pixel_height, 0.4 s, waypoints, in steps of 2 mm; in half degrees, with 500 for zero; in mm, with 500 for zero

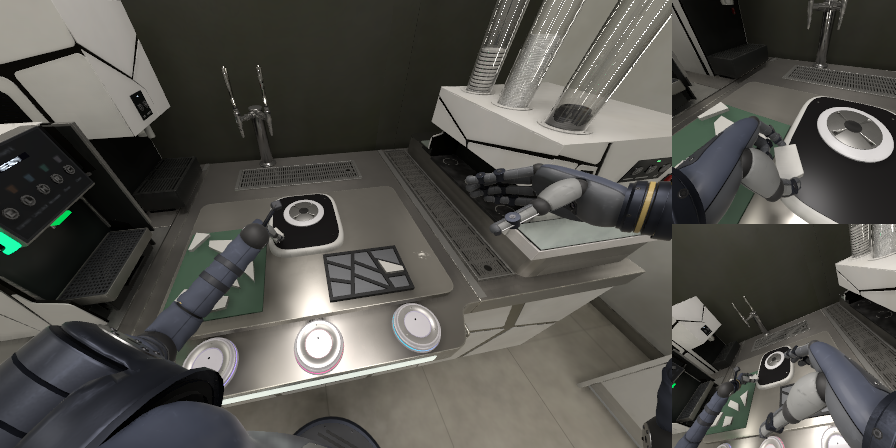R 230 213 274, -87 47 12, 15 2 99, 96, tips 15 -12 123, 21 106 124, 4 106 125, -13 107 122, -28 104 102. L -221 580 560, 34 83 44, 79 1 -61, 33, tips 15 -13 124, 15 -77 126, 7 -45 63, -10 -42 56, -22 -42 51. Camera 1596, 0 69 72, 100 0 0

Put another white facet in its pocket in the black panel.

R485201691 L299239509500554499485t501486498i501513498m500500500r500500500l500500500
